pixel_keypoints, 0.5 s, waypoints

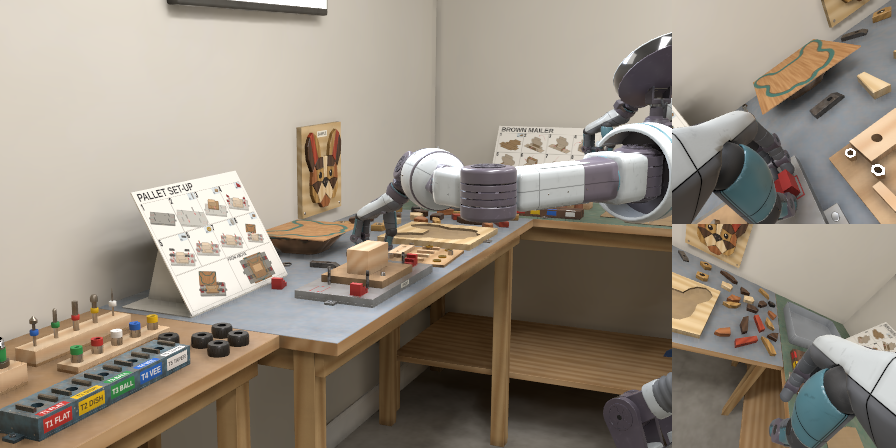R 820 -196 2850, 1 98 18, -63 -13 76, 14, tips 22 34 153, 23 82 155, 8 55 93. L 105 73 2403, 0 98 18, 88 9 -46, 21, tips 21 -37 153, 34 -79 155, 9 -78 154. Base. Camera 555, -1 -98 -18

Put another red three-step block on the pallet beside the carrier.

R761348500765406499753405501t499500500i500500500m500500499 L539477500543544502533542499t502488497i499506498m499505498 B500500500
